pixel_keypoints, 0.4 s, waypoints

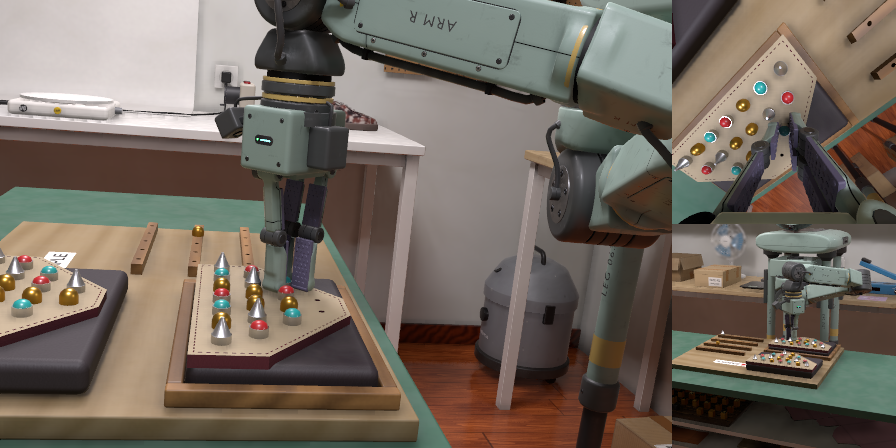R -47 42 676, -9 97 21, 56 -13 82, 13. Camera 258, 9 -97 -21

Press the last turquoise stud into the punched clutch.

R456373500431574494460562506
